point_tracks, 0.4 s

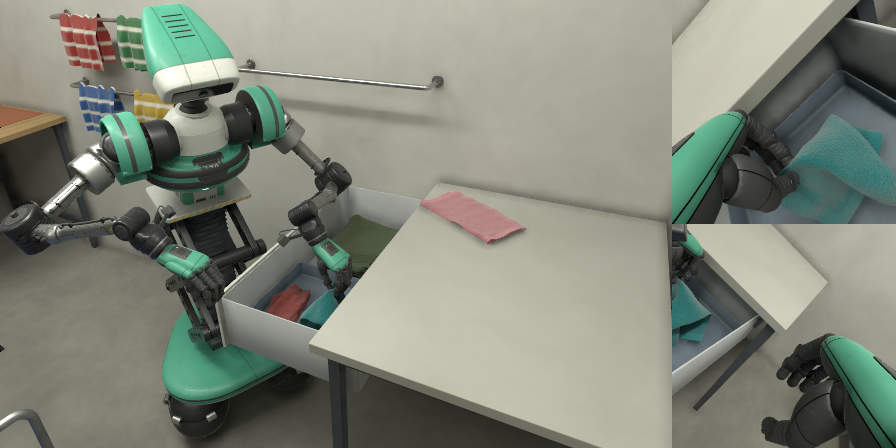R -291 156 1142, 20 87 45, 95 -5 -32, 43, tips 15 18 125, 21 76 126, 4 75 125, -13 76 122, -27 78 109. L -7 176 1375, 4 86 51, -79 -29 55, 3, tips 17 -40 123, 21 -59 126, 4 -58 125, -13 -52 122, -27 -54 110. Base. Camera 976, -4 -87 -50
0: (188.1, 246.9, 1.088)
1: (193.9, 292.2, 1.152)
2: (218.0, 292.0, 1.132)
3: (0.015, 0.018, 0.125)
4: (0.021, 0.076, 0.126)
5: (0.004, 0.075, 0.125)
6: (-0.013, 0.076, 0.122)
7: (-0.027, 0.078, 0.109)
10: (330.5, 250.9, 1.314)
11: (329.0, 286.3, 1.381)
12: (335.8, 289.4, 1.368)
13: (0.017, -0.040, 0.123)
14: (0.021, -0.059, 0.126)
15: (0.004, -0.058, 0.125)
16: (-0.013, -0.052, 0.122)
17: (-0.027, -0.054, 0.110)
base: (0.000, 0.000, 0.000)

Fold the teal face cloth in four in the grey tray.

3: (0.015, 0.018, 0.124)
4: (0.021, 0.075, 0.126)
5: (0.004, 0.076, 0.125)
7: (-0.028, 0.077, 0.109)
10: (328.7, 235.4, 1.307)
11: (328.0, 271.7, 1.374)
12: (333.3, 274.5, 1.362)
13: (0.018, -0.062, 0.113)
14: (0.020, -0.043, 0.120)
15: (0.004, -0.050, 0.122)
16: (-0.013, -0.051, 0.122)
17: (-0.027, -0.053, 0.110)
